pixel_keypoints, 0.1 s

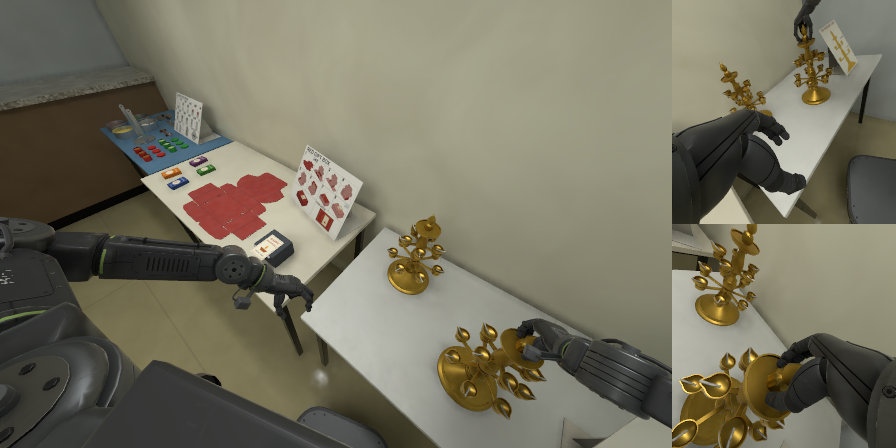R 419 268 495, 0 71 70, 45 -63 63, 34, tips 13 16 105, 20 63 106, 5 62 105, -8 33 55, -18 32 48. L -102 219 566, 13 88 45, -93 26 -25, 50, tips 13 -8 105, 20 -70 105, 5 -71 105, -8 -34 55, -18 -33 50. Base. Camera 1582, 0 -70 -72

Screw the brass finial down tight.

R727649493698703487679658504t500500500i500501500m500500500r500500501l500500501 L448572500444636498473619501t500500500i500500500m500500500r500500500l500500500 B500500500
